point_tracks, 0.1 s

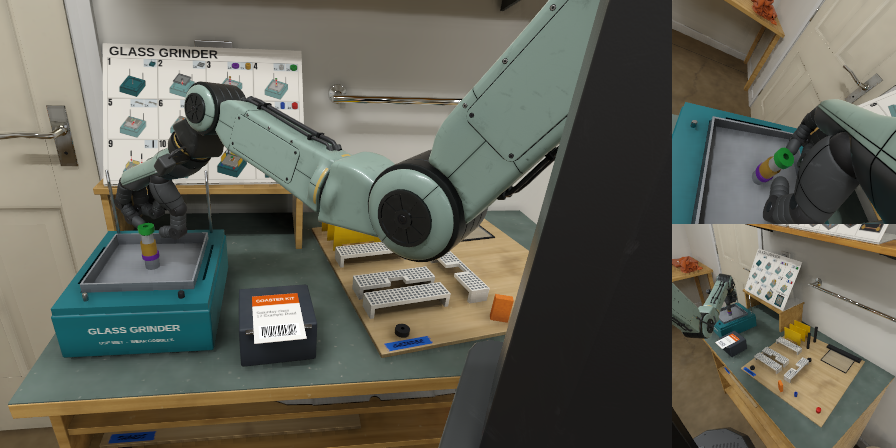R -310 16 741, -9 88 46, -91 -26 31, 19, tips 23 30 129, 22 85 131, 8 53 89, -13 48 79. Base. Camera 509, 5 -90 -44
0: (146.4, 166.1, 0.685)
1: (163.1, 235.2, 0.734)
2: (145.1, 229.0, 0.747)
3: (0.023, 0.030, 0.129)
4: (0.022, 0.085, 0.131)
5: (0.008, 0.053, 0.089)
6: (-0.013, 0.048, 0.079)
base: (0.000, 0.000, 0.000)

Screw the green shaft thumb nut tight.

0: (144.4, 165.7, 0.688)
1: (160.1, 234.7, 0.737)
2: (142.6, 228.7, 0.749)
4: (0.022, 0.082, 0.130)
5: (0.008, 0.052, 0.089)
6: (-0.013, 0.049, 0.079)
base: (0.000, 0.000, -0.001)
